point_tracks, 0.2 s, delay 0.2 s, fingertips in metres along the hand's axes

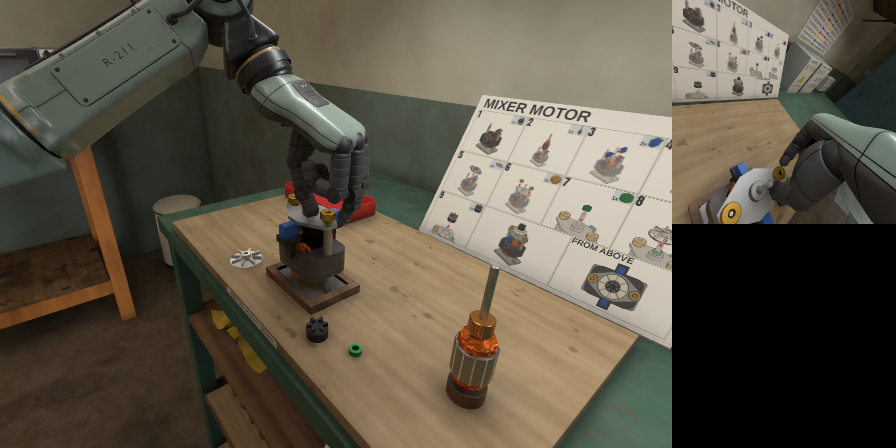R -11 -21 483, -2 90 43, 92 18 -35, 14, tips 19 33 148, 21 79 150, 8 52 89, -13 48 80. Camera 350, 2 -90 -43
0: (327.4, 111.5, 0.431)
1: (315.2, 204.4, 0.489)
2: (338.7, 208.7, 0.477)
3 thumb: (0.019, 0.033, 0.148)
4 index: (0.021, 0.079, 0.150)
5 middle: (0.008, 0.052, 0.089)
6 ring: (-0.013, 0.048, 0.080)

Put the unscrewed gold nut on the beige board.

0: (327.5, 112.3, 0.431)
1: (317.2, 205.5, 0.488)
2: (336.3, 209.1, 0.478)
3 thumb: (0.019, 0.037, 0.148)
4 index: (0.021, 0.074, 0.150)
6 ring: (-0.013, 0.049, 0.080)
